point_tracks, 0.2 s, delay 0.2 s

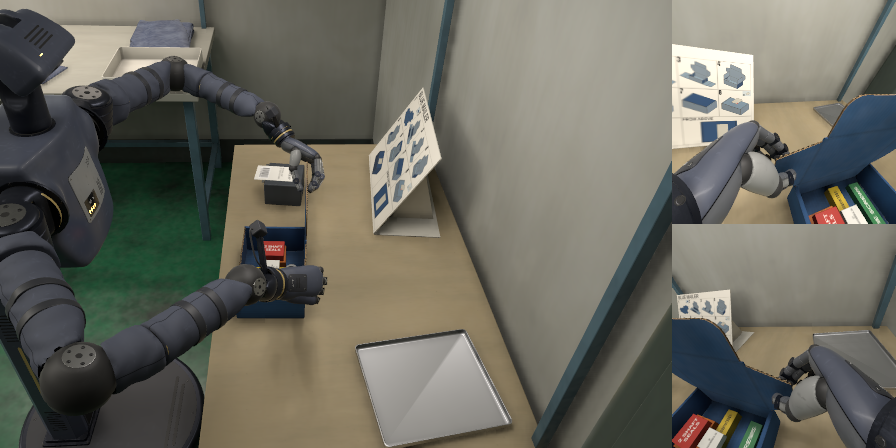R -65 110 1161, -5 9 99, 100 1 5, 9, tips 15 33 124, 21 59 125, 4 56 125, -13 54 122, -28 57 110. L -78 -96 1414, 0 99 -12, -100 -1 -5, 12, tips 16 -33 124, 21 -60 125, 4 -59 125, -13 -57 122, -28 -58 109. Base. Camera 1780, 4 -78 -63
0: (304.0, 275.1, 1.041)
1: (297.3, 274.5, 1.160)
2: (311.2, 274.6, 1.162)
3: (0.015, 0.033, 0.124)
4: (0.021, 0.059, 0.125)
5: (0.004, 0.056, 0.125)
6: (-0.013, 0.054, 0.122)
7: (-0.028, 0.057, 0.110)
10: (305.4, 140.8, 1.429)
11: (298.9, 185.8, 1.414)
12: (311.1, 186.0, 1.415)
13: (0.016, -0.033, 0.124)
14: (0.021, -0.060, 0.125)
15: (0.004, -0.059, 0.125)
16: (-0.013, -0.057, 0.122)
17: (-0.028, -0.058, 0.109)
base: (0.000, 0.000, 0.000)

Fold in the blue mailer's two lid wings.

0: (294.1, 274.8, 1.043)
1: (294.3, 274.2, 1.163)
2: (303.7, 274.7, 1.162)
3: (0.015, 0.037, 0.124)
4: (0.021, 0.051, 0.125)
5: (0.004, 0.051, 0.125)
6: (-0.013, 0.051, 0.121)
7: (-0.027, 0.054, 0.110)
10: (298.3, 141.3, 1.428)
11: (297.2, 186.6, 1.413)
12: (304.9, 186.3, 1.415)
13: (0.015, -0.039, 0.124)
14: (0.021, -0.053, 0.125)
15: (0.004, -0.051, 0.125)
16: (-0.013, -0.052, 0.122)
17: (-0.028, -0.053, 0.109)
